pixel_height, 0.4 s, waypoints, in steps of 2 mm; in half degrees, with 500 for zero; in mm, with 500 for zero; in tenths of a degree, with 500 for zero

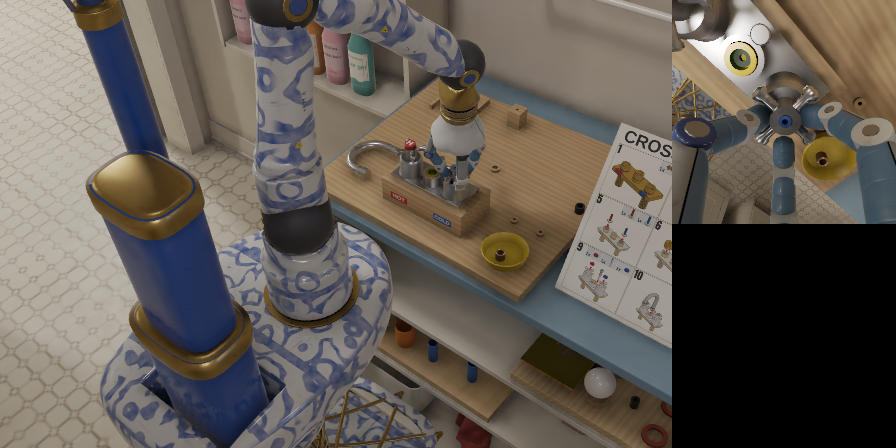R 119 921 1034, -1 99 12, 90 6 -44, 23, tips 0 -19 147, 18 11 147, -15 8 147. Base. Camera 1799, -7 70 71, 99 10 0

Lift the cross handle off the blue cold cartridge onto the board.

R455174439498500499495t500500499i500500499m507496499 B500500499
